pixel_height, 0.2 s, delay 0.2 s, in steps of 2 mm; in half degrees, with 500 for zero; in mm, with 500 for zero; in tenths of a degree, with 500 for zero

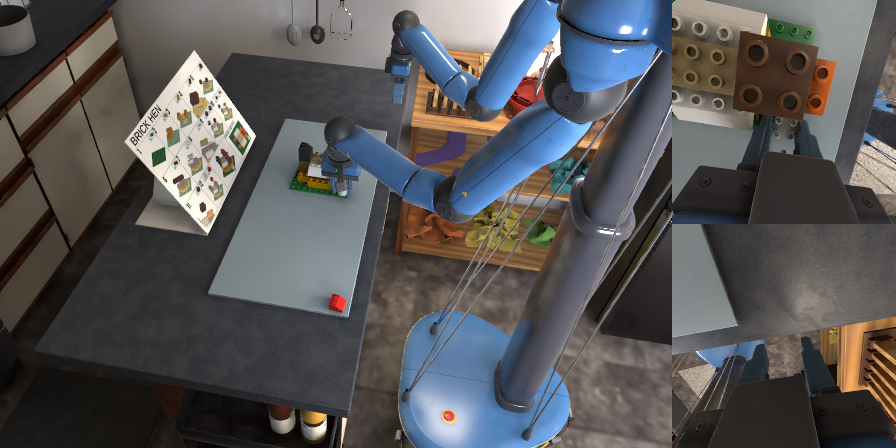R 205 909 1468, 0 100 1, 18 -1 98, 41. L 35 965 1104, 5 97 25, 98 0 -21, 30. Base. Camera 1910, 1 71 71, 100 -2 0

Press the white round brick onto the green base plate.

R396094500500500500500 L341186474499500500470 B500500500
